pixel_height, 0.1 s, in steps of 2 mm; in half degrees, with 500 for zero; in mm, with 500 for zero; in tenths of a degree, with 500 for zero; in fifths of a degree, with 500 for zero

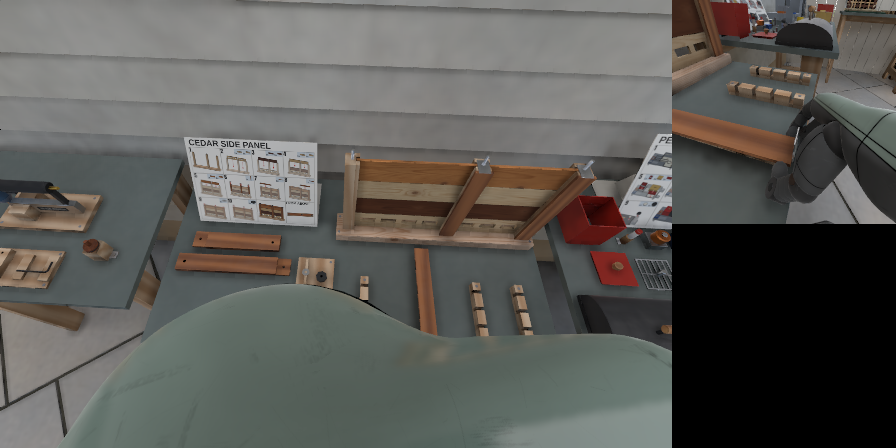R 266 980 153, 3 85 53, 100 0 -6, 24, tips 22 26 129, 22 86 130, 8 52 81, -13 49 71. Base. Head -24 60. Camera 1688, 0 87 50, 100 0 0

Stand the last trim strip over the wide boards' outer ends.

R431346367500500500485t500504499i501495499m500500497r500501498 B500500500
